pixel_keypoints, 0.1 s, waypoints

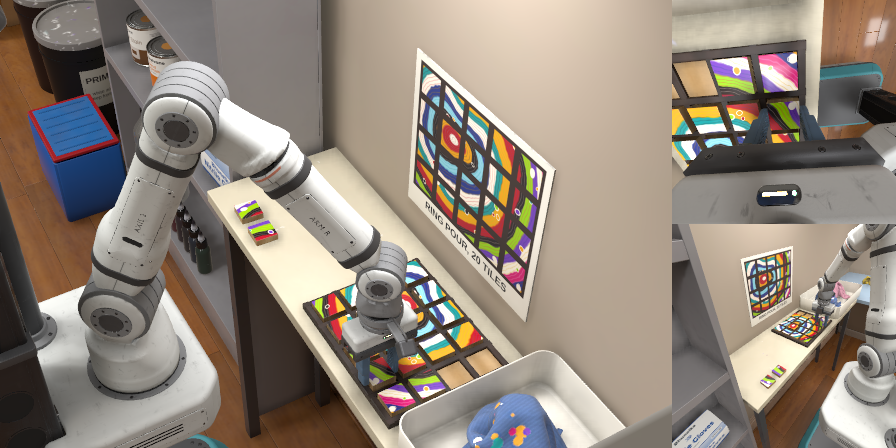R 68 235 1559, 1 74 67, -88 33 -35, 43. Camera 2057, 0 -74 -68

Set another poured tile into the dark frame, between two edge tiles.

R543643501556708501526728502
